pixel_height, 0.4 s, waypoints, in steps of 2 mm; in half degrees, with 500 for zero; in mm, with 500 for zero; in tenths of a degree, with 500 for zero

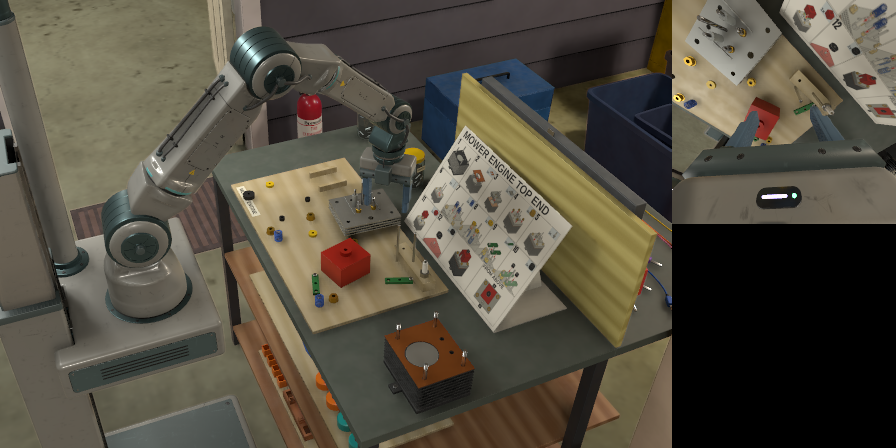R 110 1041 1383, 1 100 0, 94 -1 -33, 74. Base. Camera 1926, 0 62 78, 100 0 0

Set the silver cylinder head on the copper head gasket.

R371177442500434500500 B500500500
